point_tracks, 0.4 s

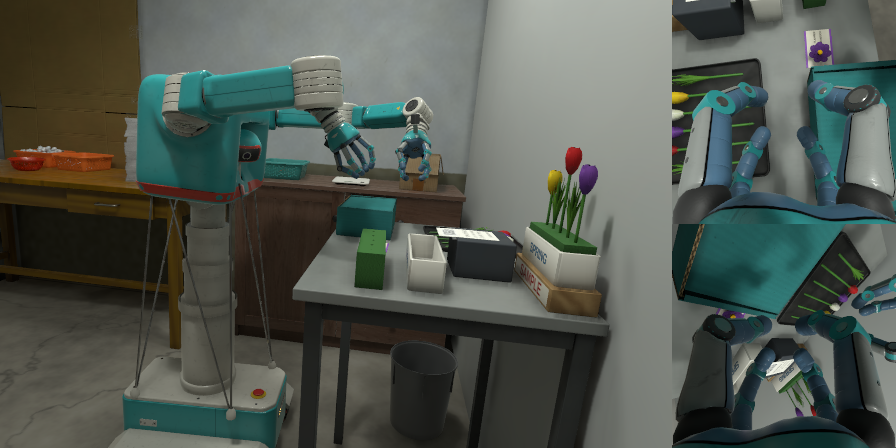R 70 -139 1108, 55 83 9, 78 -47 -41, 32, tips 0 -23 122, 22 0 122, 0 22 122, -21 0 122. L 204 -136 1135, -15 85 -50, -81 -39 -43, 50, tips 0 36 124, 27 0 123, 0 -27 123, -27 0 123. Base. Camera 1043, 6 -98 -21
0: (336.6, 129.0, 1.097)
1: (354.1, 174.0, 1.119)
2: (370.3, 163.6, 1.097)
3: (0.000, -0.023, 0.122)
4: (0.022, 0.000, 0.122)
5: (0.000, 0.022, 0.122)
6: (-0.021, 0.000, 0.122)
10: (415.2, 136.8, 1.195)
11: (402.8, 165.1, 1.120)
12: (422.2, 177.0, 1.150)
13: (0.000, 0.036, 0.124)
14: (0.027, 0.000, 0.123)
15: (0.000, -0.027, 0.123)
16: (-0.027, 0.000, 0.123)
base: (0.000, 0.000, 0.000)

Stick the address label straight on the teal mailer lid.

0: (350.8, 134.2, 1.028)
1: (373.8, 178.9, 1.064)
2: (386.0, 171.6, 1.014)
3: (0.000, -0.025, 0.123)
4: (0.026, 0.000, 0.123)
5: (0.000, 0.025, 0.123)
6: (-0.025, 0.000, 0.123)
10: (403.3, 134.8, 1.247)
11: (394.4, 163.7, 1.177)
12: (405.7, 171.6, 1.199)
13: (0.000, 0.021, 0.121)
14: (0.011, 0.000, 0.118)
15: (0.000, -0.011, 0.118)
16: (-0.010, 0.000, 0.118)
